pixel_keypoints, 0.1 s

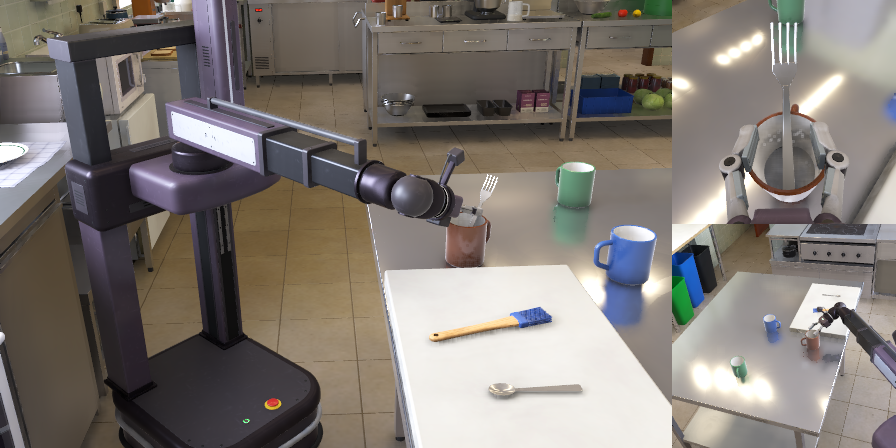R 258 -31 1344, 64 9 77, 73 27 -63, 42. Camera 1517, -2 -92 -40

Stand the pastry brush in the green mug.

R596465498
